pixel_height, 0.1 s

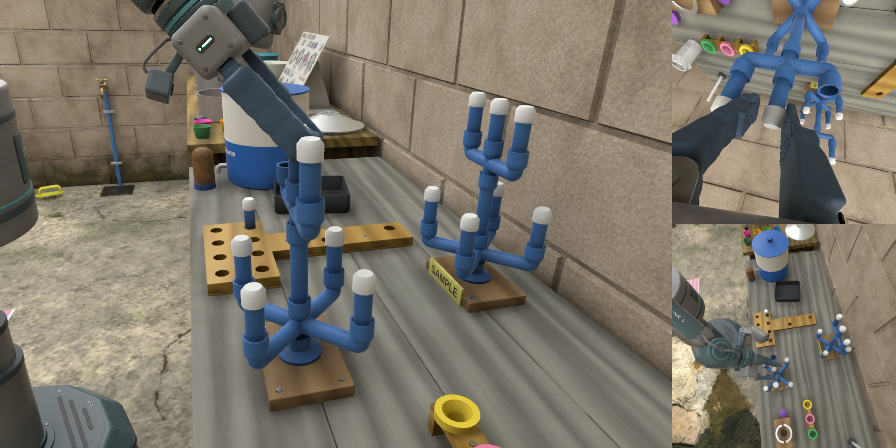R -30 120 500, 67 75 2, -5 1 100, 31. Camera 401, 1 40 92, 100 -2 0

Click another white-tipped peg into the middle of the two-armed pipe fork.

R302133285501500500506
